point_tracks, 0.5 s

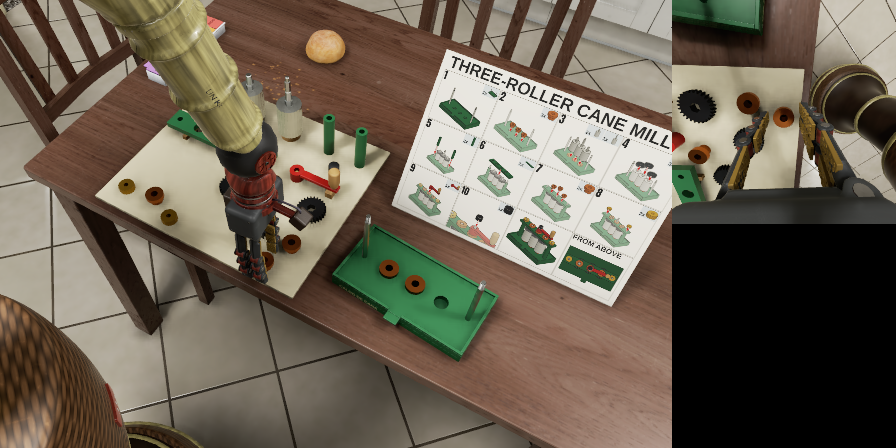R -124 57 1009, -2 58 82, -42 73 -53, 50. Camera 898, 1 -57 -82
0: (256.4, 215.0, 0.911)
1: (272.3, 241.0, 1.028)
2: (252.4, 272.0, 0.991)

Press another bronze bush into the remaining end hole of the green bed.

0: (256.1, 215.6, 0.912)
1: (268.6, 247.0, 1.021)
2: (256.2, 266.5, 0.998)
